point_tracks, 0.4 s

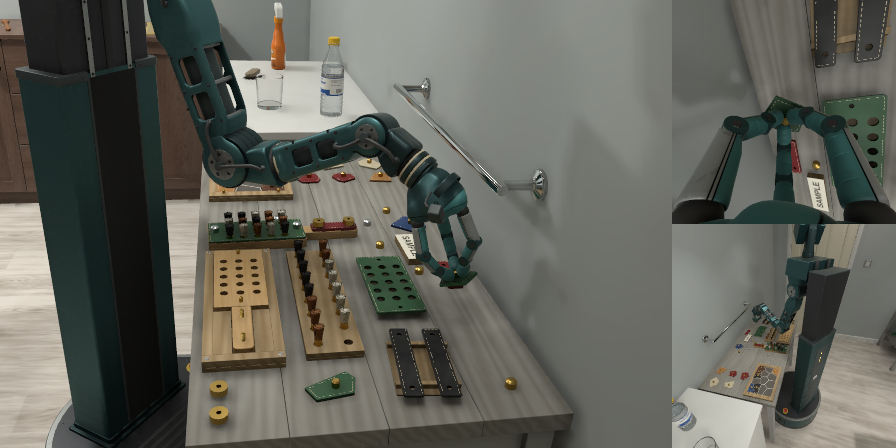R 186 69 1007, 31 92 25, -76 8 65, 7, tips 0 -10 152, 11 6 152, -12 7 152. Base. Camera 576, 5 -90 -43
0: (433.4, 195.8, 0.977)
1: (462.0, 266.9, 0.998)
2: (446.6, 267.5, 1.016)
3: (0.000, -0.010, 0.152)
4: (0.011, 0.006, 0.152)
5: (-0.012, 0.007, 0.152)
base: (0.000, 0.000, 0.000)

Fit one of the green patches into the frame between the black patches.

0: (403.8, 168.3, 1.067)
1: (421.7, 233.7, 1.105)
2: (411.0, 233.6, 1.116)
3: (0.000, -0.005, 0.149)
4: (0.004, 0.002, 0.148)
5: (-0.005, 0.003, 0.148)
base: (0.000, 0.000, -0.001)
